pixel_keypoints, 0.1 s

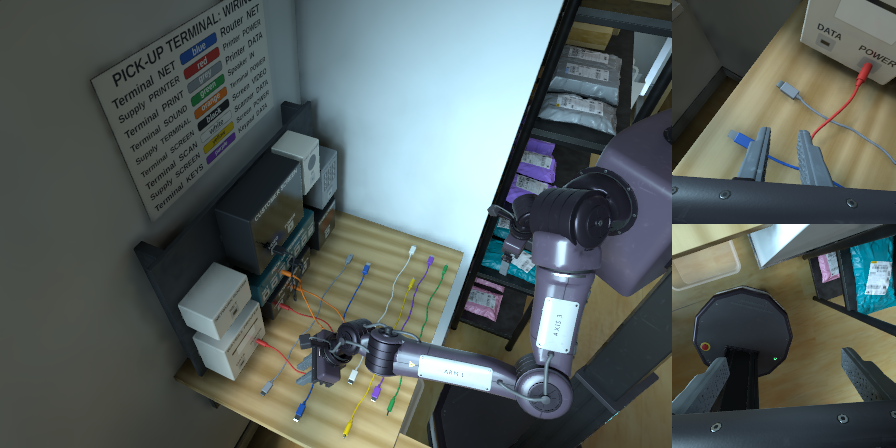R 507 91 1290, 13 60 79, 61 -67 41, 110. L -79 352 1062, -59 56 58, -2 -73 68, 26. Base. Camera 1110, 0 -69 -73

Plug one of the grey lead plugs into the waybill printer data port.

R683509500 L477694494448716488450744488 B500500500
